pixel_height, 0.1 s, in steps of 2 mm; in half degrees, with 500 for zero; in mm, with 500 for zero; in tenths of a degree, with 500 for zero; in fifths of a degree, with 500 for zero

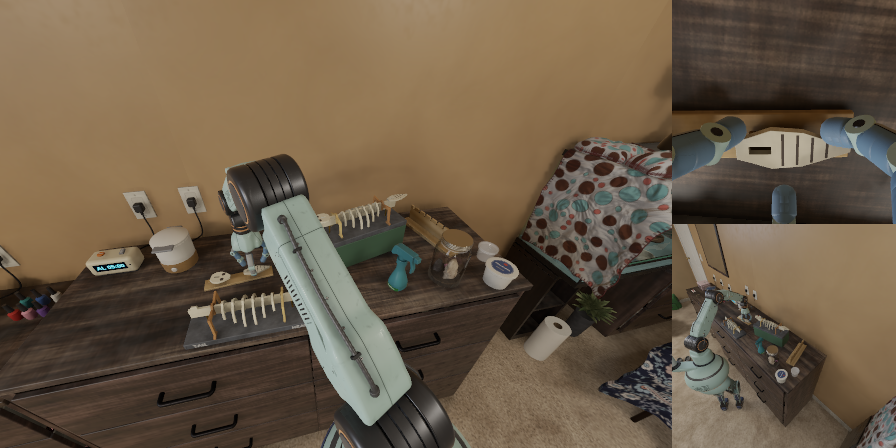R -278 604 599, 0 100 0, 98 0 -21, 57, tips 0 -37 147, 31 18 147, -31 18 147. Base. Head -64 36. Camera 1580, 0 59 81, 100 0 0

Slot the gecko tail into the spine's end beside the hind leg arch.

R253266482500500500501i501500500m499500500 B500500500
